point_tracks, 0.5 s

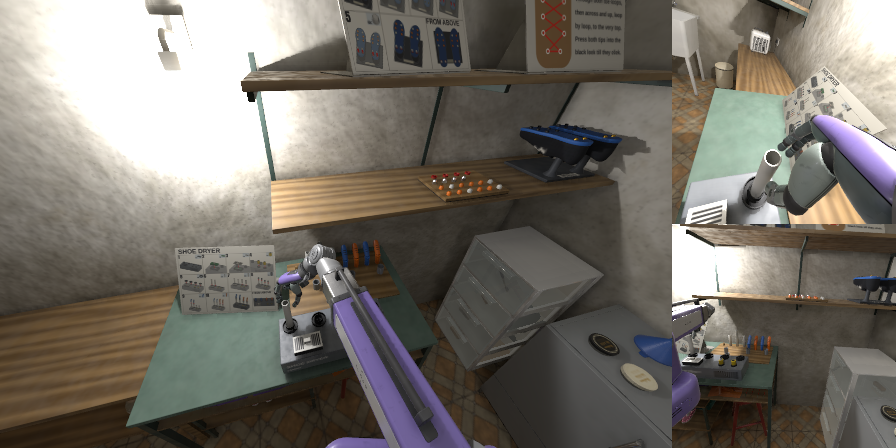R -172 271 789, -10 94 33, -93 -21 30, 44, tips 15 18 122, 24 77 123, 6 77 123, -8 31 79, -18 32 70. Base. Camera 922, 0 -80 -60
0: (287.3, 270.4, 0.750)
1: (294.1, 302.9, 0.779)
2: (278.3, 297.2, 0.799)
3: (0.015, 0.018, 0.122)
4: (0.024, 0.077, 0.123)
5: (0.006, 0.077, 0.123)
6: (-0.008, 0.031, 0.079)
7: (-0.018, 0.032, 0.070)
base: (0.000, 0.000, 0.000)

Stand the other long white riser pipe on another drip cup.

0: (295.8, 257.8, 0.785)
1: (299.8, 289.7, 0.814)
2: (286.3, 282.3, 0.842)
3: (0.015, 0.017, 0.122)
5: (0.006, 0.078, 0.123)
6: (-0.008, 0.031, 0.077)
7: (-0.018, 0.033, 0.071)
